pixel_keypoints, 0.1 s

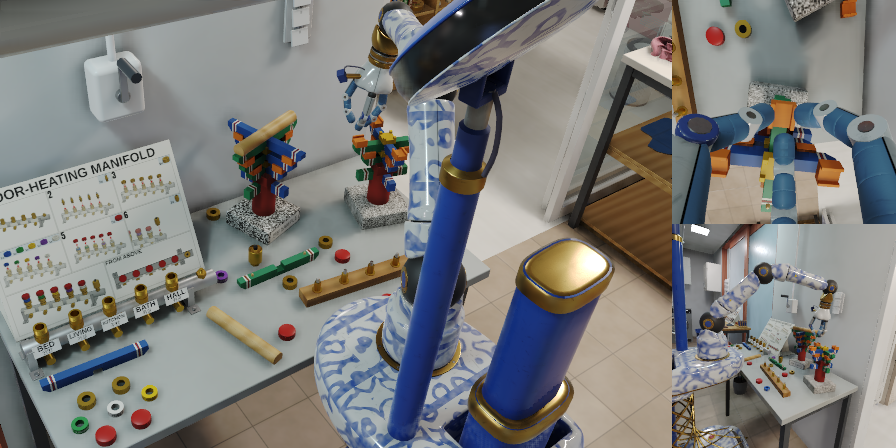R 53 -235 1750, -29 77 56, 0 -59 81, 19, tips 0 -17 146, 15 9 146, -15 9 146. Base. Camera 1964, 9 -76 -64

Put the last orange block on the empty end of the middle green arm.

R542278496524350500520338495t500502500i497498499m503498499 B500500500
